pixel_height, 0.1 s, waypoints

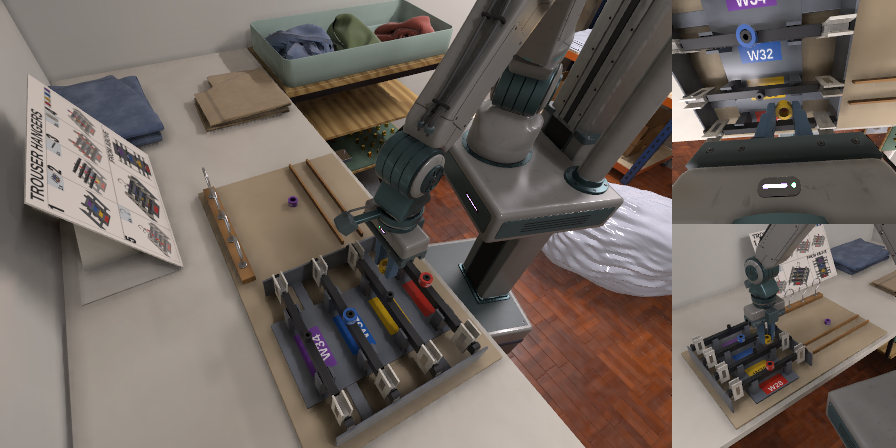R 107 520 369, 0 100 0, -47 0 88, 23. Base. Camera 647, 3 75 66, 100 -4 0

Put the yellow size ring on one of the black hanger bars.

R390279124500500501478 B500500500
